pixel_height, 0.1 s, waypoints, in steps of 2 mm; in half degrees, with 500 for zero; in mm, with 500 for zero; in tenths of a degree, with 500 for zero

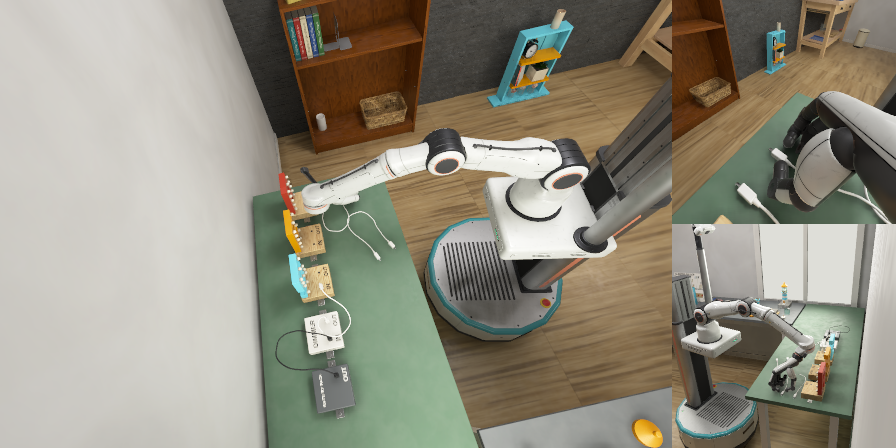R -111 1032 772, -22 87 44, 89 0 45, 12, tips 24 43 154, 25 91 157, 9 62 105, -14 57 94, -30 55 85. Base. Camera 1818, -10 86 50, 99 12 0

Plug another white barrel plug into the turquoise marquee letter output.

R338189390500500500501t500499500i500501500m500499499r500500500l500500500 B500500500
